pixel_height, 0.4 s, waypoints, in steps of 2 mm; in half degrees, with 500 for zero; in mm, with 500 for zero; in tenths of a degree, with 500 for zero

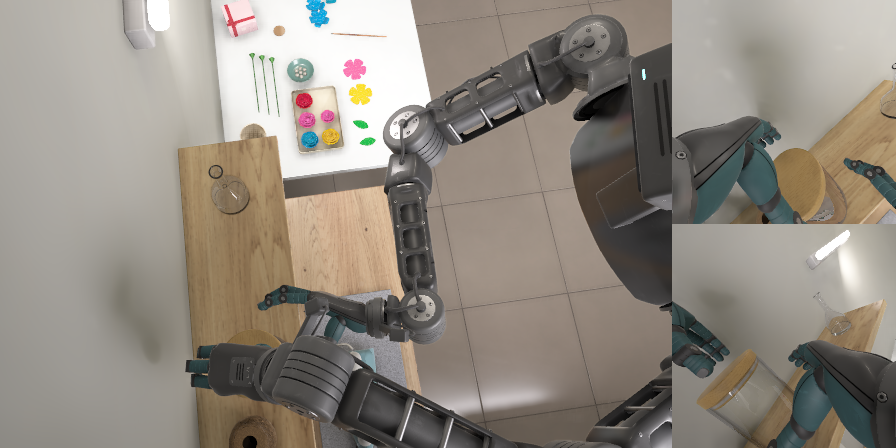R -80 903 37, -76 26 -60, -62 0 78, 96, tips 15 -25 116, 21 119 116, 4 119 118, -13 120 114. L -127 804 7, 1 100 1, 100 -1 -4, 96, tips 15 19 119, 21 -114 119, 4 -115 119, -13 -116 116. Base. Camera 1536, 0 97 25, 100 0 0

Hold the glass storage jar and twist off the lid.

R262358309t500499500i500500500m500500500r500500500 L251359354t500502499i500500501m500501502r500500500 B500500500
